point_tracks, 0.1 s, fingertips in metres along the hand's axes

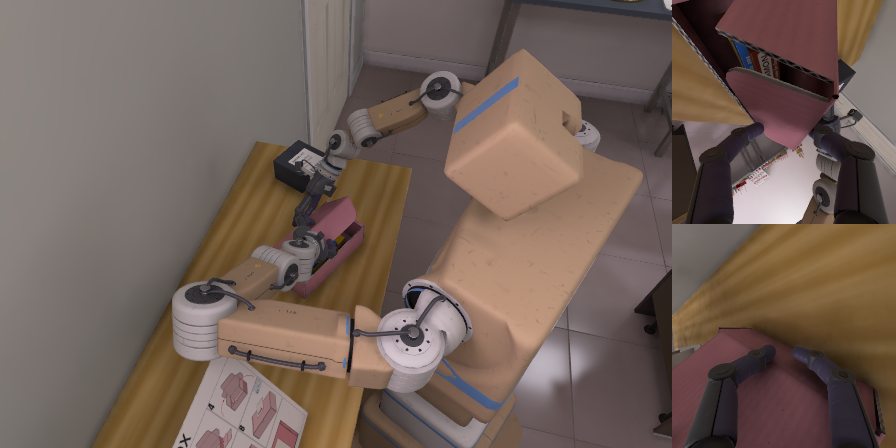R -98 -10 1314, -50 80 33, 34 -17 93, 18, tips 0 -18 146, 0 17 146. L -38 21 1181, 16 -21 96, -67 -74 -5, 47, tips 0 32 146, 0 -31 147. Base. Camera 1067, 1 -64 -77
0: (320.5, 182.1, 1.274)
1: (295.4, 220.6, 1.296)
2: (301.2, 218.2, 1.331)
3 thumb: (0.000, -0.018, 0.146)
4 index: (0.000, 0.017, 0.146)
10: (308.3, 244.6, 1.065)
11: (309.8, 221.5, 1.179)
12: (328.4, 242.1, 1.183)
13 thumb: (0.000, 0.032, 0.146)
14 index: (0.000, -0.031, 0.147)
base: (0.000, 0.000, 0.000)

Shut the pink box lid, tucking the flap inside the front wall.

0: (320.4, 182.0, 1.274)
1: (295.3, 220.6, 1.296)
2: (301.2, 218.2, 1.332)
10: (308.5, 248.9, 1.079)
11: (309.2, 224.9, 1.192)
12: (327.0, 245.2, 1.198)
13 thumb: (0.000, 0.031, 0.146)
